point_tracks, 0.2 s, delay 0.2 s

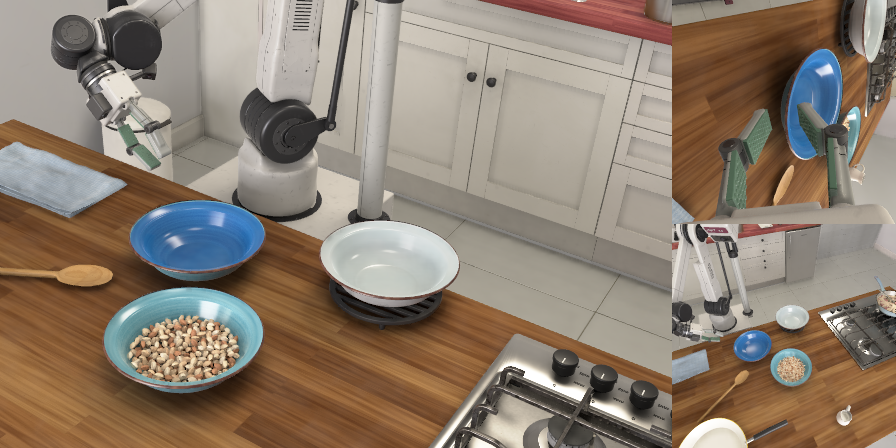R -310 -116 1538, 59 80 -3, 56 -44 -70, 30. Base. Camera 834, 6 -85 -52
0: (115.6, 100.9, 1.541)
1: (150.2, 163.3, 1.556)
2: (162.2, 149.1, 1.520)
base: (0.000, 0.000, 0.000)

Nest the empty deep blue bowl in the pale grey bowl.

0: (102.1, 121.0, 1.511)
1: (133.5, 186.3, 1.519)
2: (143.7, 173.1, 1.481)
